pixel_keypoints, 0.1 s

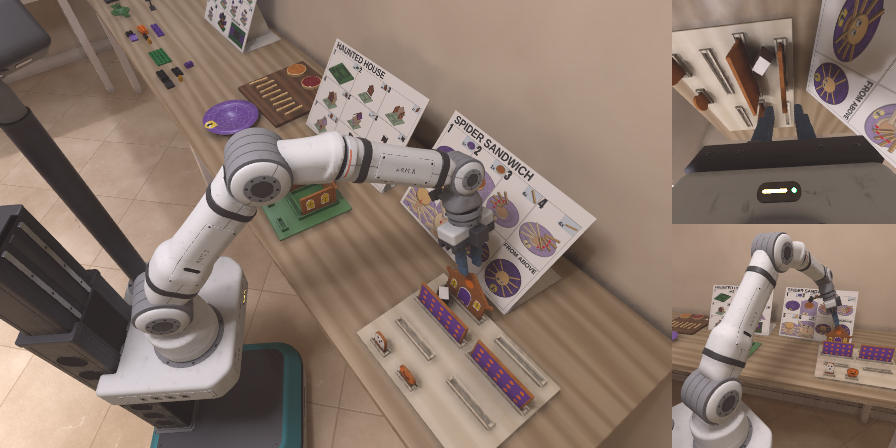R 286 87 885, 26 81 52, 83 -47 32, 28. Base. Camera 912, -5 -62 -78

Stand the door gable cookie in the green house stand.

R628500510 B500500500
